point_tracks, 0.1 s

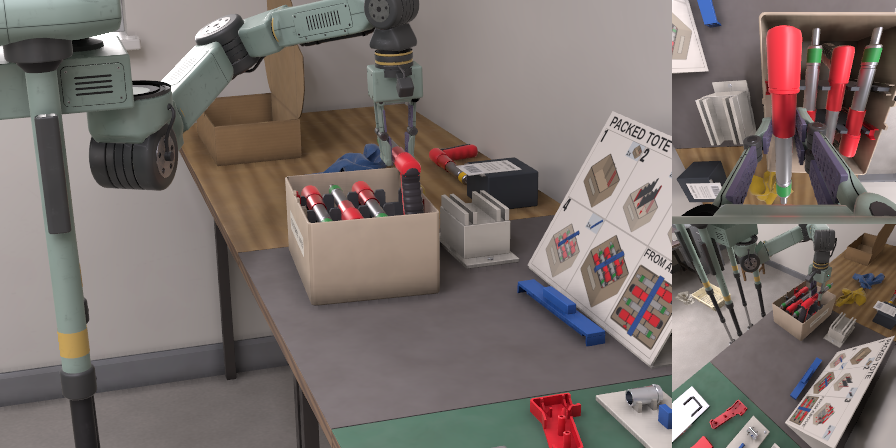R 105 -124 1888, 6 94 34, -98 12 -15, 27. Base. Camera 695, -4 -95 -32
0: (393.9, 80.6, 1.847)
1: (410.2, 148.4, 1.891)
2: (383.4, 151.4, 1.884)
base: (0.000, 0.000, 0.000)

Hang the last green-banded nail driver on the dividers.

0: (394.0, 107.2, 1.861)
1: (402.6, 174.8, 1.903)
2: (391.1, 176.1, 1.900)
